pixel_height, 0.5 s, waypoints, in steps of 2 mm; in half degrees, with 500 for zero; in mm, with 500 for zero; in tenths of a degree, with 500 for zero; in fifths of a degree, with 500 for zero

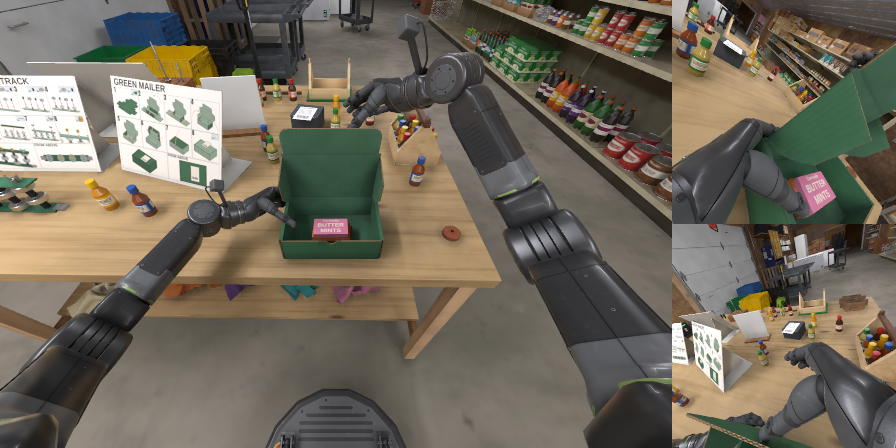R 31 253 549, -78 63 1, 1 0 100, 96, tips 15 -12 123, 21 106 124, 4 106 126, -12 107 122, -28 104 102. L -103 467 476, 95 27 -13, -13 -1 -99, 96, tips 16 11 123, 21 -106 124, 4 -106 125, -12 -107 122, -28 -105 102. Base. Head 0 46. Camera 1381, 0 75 67, 100 0 0

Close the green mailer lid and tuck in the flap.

R317143551500499466500t500499500i500500500m500500500r500500500l500500501 L297208455501501500500t498498500i500500500m500500501l500500500 B500500500
